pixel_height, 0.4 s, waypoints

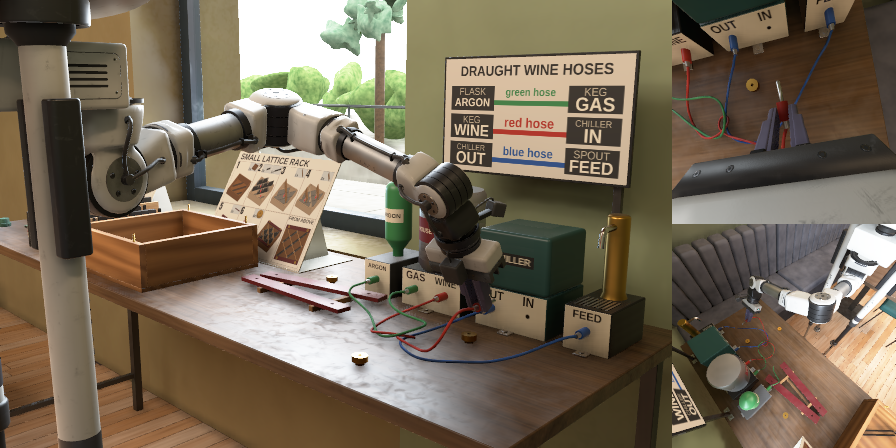R 232 344 1110, 33 87 37, 73 1 -69, 14. Base. Camera 454, 0 19 98, 100 0 0

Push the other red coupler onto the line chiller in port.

R501319050499503500486 B500500500
